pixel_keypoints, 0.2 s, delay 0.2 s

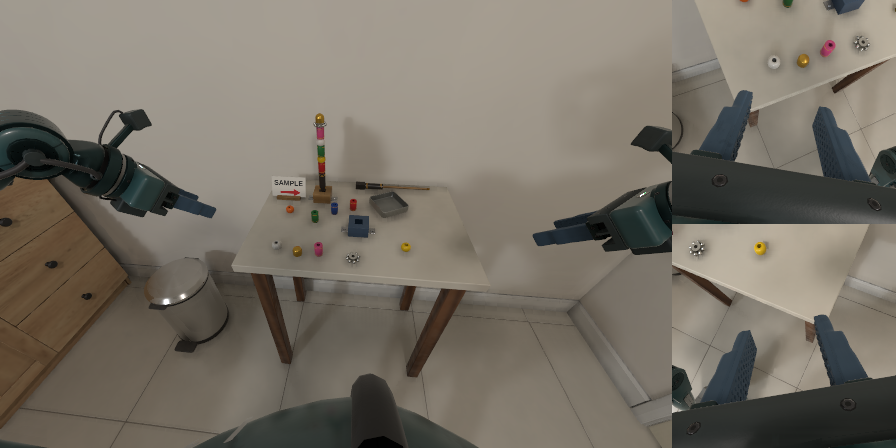R 347 12 398, -29 24 93, 87 -34 36, 50. L -252 -35 459, 41 25 88, 78 40 -48, 52. Base. Camera 510, 0 -76 -65

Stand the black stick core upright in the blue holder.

L287430500373481500353459500 B529499502
